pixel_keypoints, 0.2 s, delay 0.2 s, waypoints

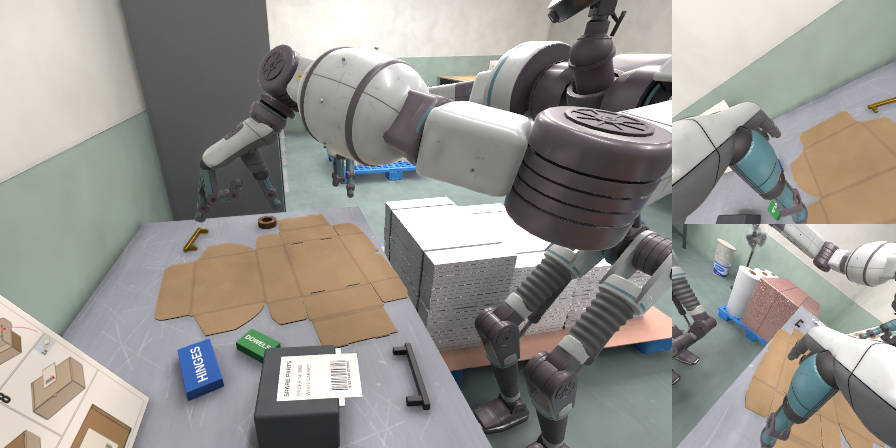R 19 -109 1049, 5 94 34, 28 31 -91, 85, tips 21 -14 152, 22 129 153, 9 54 93. L -187 -31 682, 2 90 44, 94 -17 30, 83, tips 21 14 152, 22 -126 154, 8 -54 94. Base. Camera 496, -2 -90 -44

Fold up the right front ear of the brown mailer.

R504380500499436503511449496t500500500i500500500m500500500 L392380500429468501371481499t500500500i500496498m500500500 B500500500
